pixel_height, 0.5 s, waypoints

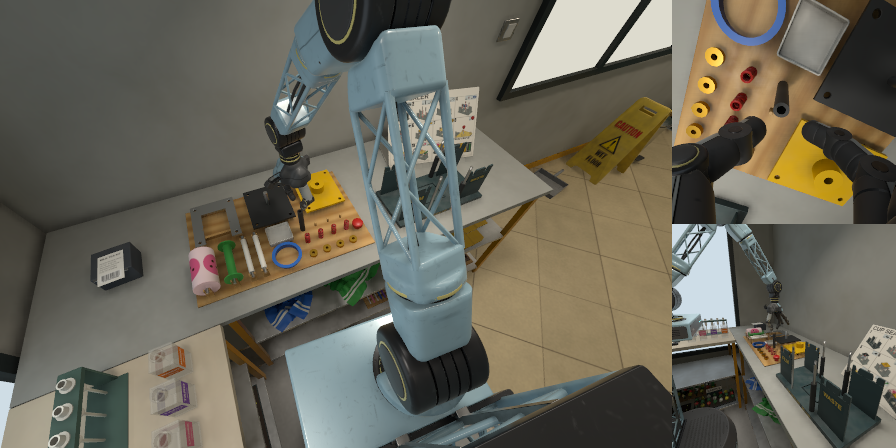R -129 713 637, 1 100 -1, -71 1 71, 33, tips 0 -29 176, 30 122 160, 0 27 178, -30 125 157. Base. Head -19 53. Camera 888, 0 80 60, 100 0 0

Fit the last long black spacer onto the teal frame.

R299210116500499501501t500500500i500504496m500500500r500501500 B500500500
